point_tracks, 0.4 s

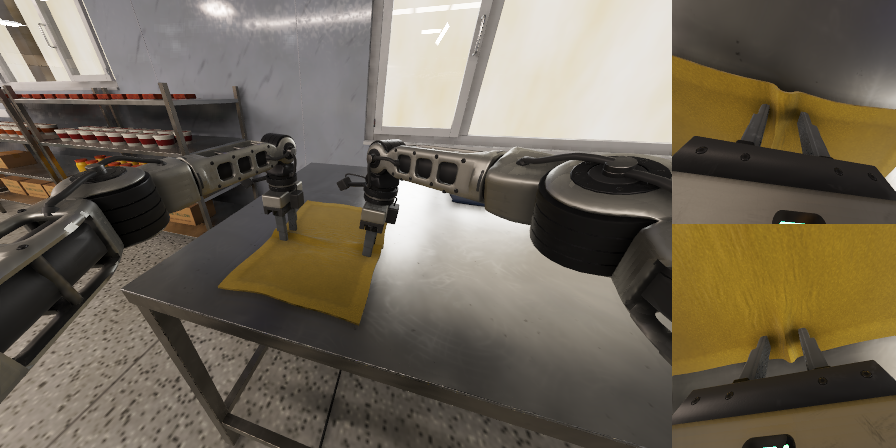R 80 50 533, -8 85 53, 31 -48 82, 41. L -125 18 590, 0 86 50, 30 -48 82, 41. Base. Head 10 30. Camera 326, 0 -87 -50
0: (377.6, 198.5, 0.469)
1: (366.0, 251.6, 0.508)
2: (370.7, 237.3, 0.558)
10: (282.1, 186.6, 0.529)
11: (292.7, 224.1, 0.615)
12: (281.6, 235.8, 0.564)
base: (0.000, 0.000, 0.000)
head: (0.175, 0.525)

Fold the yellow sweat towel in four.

0: (377.4, 199.9, 0.473)
1: (366.2, 252.0, 0.513)
2: (370.3, 239.1, 0.558)
10: (282.3, 187.6, 0.532)
11: (292.4, 225.5, 0.615)
12: (282.4, 236.0, 0.569)
